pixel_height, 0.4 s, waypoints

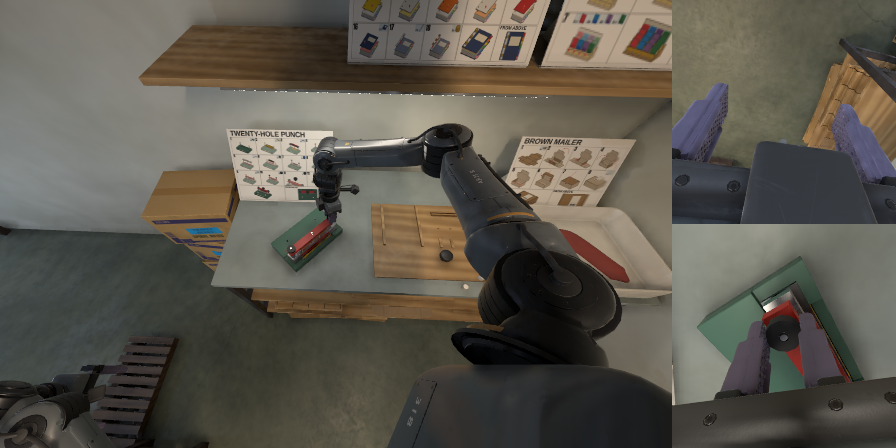R -22 702 475, 0 100 1, 41 1 -91, 28. L -537 660 -63, 0 100 0, 0 0 100, 94. Base. Camera 811, 0 85 53, 100 0 0

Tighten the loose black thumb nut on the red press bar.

R329215109500502500512 L106396151
